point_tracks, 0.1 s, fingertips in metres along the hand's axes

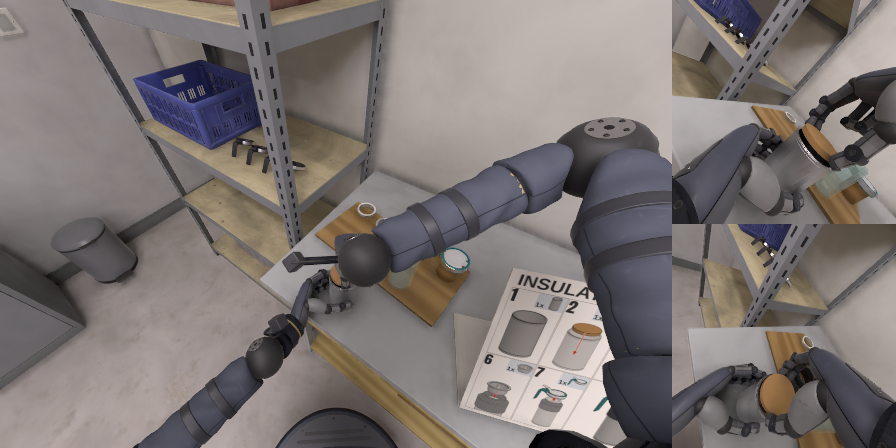R 18 104 565, 0 67 74, -5 -74 67, 57, tips 15 11 125, 24 83 126, 6 83 125, -10 41 62, -21 40 56. L 14 158 622, 93 -9 34, 31 71 -64, 67, tips 15 -7 124, 21 -88 126, 4 -89 125, -13 -87 122, -27 -86 109. Camera 617, 0 -67 -74
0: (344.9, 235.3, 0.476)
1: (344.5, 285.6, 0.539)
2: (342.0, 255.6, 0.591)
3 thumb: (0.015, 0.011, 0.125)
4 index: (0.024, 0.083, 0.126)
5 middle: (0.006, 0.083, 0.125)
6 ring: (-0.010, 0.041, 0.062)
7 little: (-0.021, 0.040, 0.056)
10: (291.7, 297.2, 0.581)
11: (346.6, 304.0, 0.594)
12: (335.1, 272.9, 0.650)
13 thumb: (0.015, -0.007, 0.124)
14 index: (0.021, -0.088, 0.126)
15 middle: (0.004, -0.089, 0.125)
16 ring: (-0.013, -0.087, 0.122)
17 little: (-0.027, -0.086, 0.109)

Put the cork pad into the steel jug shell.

0: (345.3, 237.4, 0.481)
1: (344.6, 283.8, 0.549)
2: (342.6, 259.8, 0.591)
3 thumb: (0.015, 0.013, 0.125)
4 index: (0.023, 0.081, 0.126)
5 middle: (0.006, 0.081, 0.125)
10: (291.8, 297.2, 0.581)
11: (345.5, 301.0, 0.599)
12: (336.1, 275.3, 0.645)
13 thumb: (0.015, -0.010, 0.124)
14 index: (0.021, -0.087, 0.126)
15 middle: (0.004, -0.088, 0.125)
16 ring: (-0.012, -0.086, 0.122)
17 little: (-0.028, -0.086, 0.109)
